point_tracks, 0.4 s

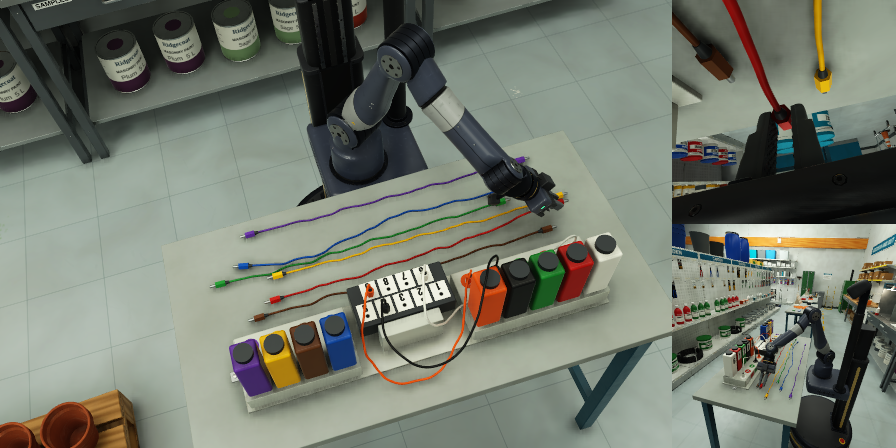R 524 -53 1634, 72 24 65, -27 -77 58, 15. Base. Camera 1443, -10 -54 -83
0: (527.0, 186.9, 1.557)
1: (557.6, 206.2, 1.624)
2: (550.9, 195.2, 1.645)
base: (0.000, 0.000, 0.000)

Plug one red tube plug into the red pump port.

0: (533.3, 172.6, 1.511)
1: (555.1, 197.7, 1.590)
2: (549.0, 193.3, 1.604)
